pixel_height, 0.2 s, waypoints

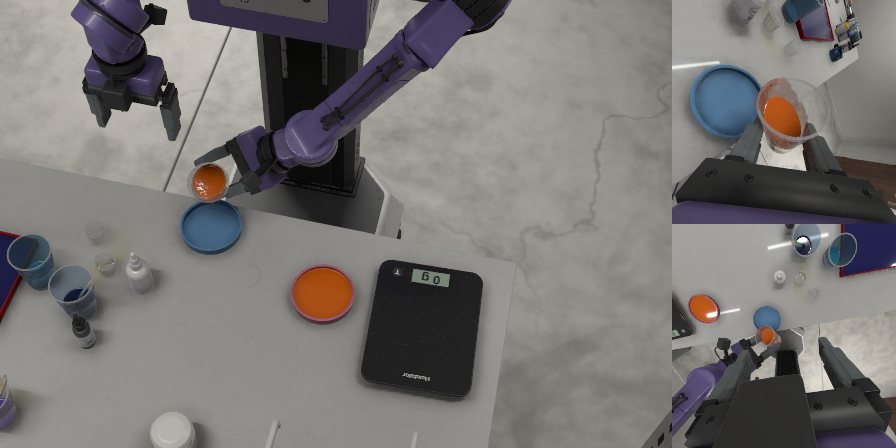R -276 1059 856, 0 100 0, -97 0 23, 94. L -199 1288 924, -80 59 7, -42 -65 64, 53. Camera 1359, 0 84 54, 100 -1 0

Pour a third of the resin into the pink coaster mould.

R138121300 L208174071500500501498
